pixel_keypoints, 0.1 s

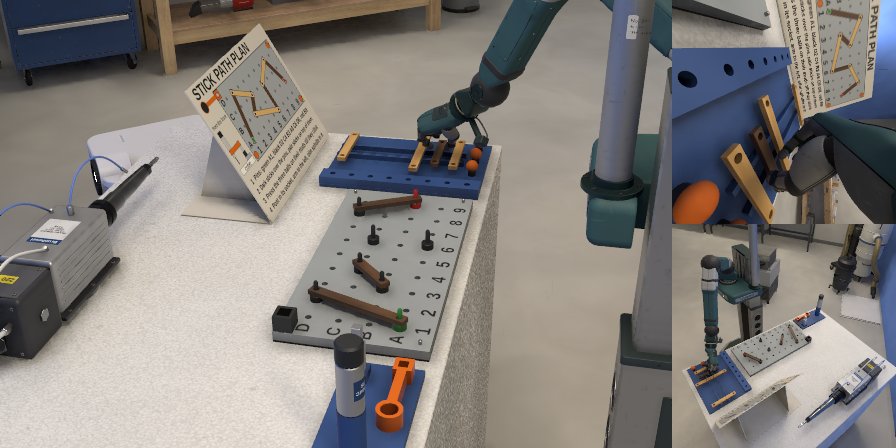R 220 -169 1982, 18 44 88, -97 -10 24, 11, tips 15 28 124, 15 65 125, 7 43 74. Base. Camera 1774, -4 -87 -49

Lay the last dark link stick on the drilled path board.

R596344503609390502593387503t500500500i500500500m500500500 B500500500
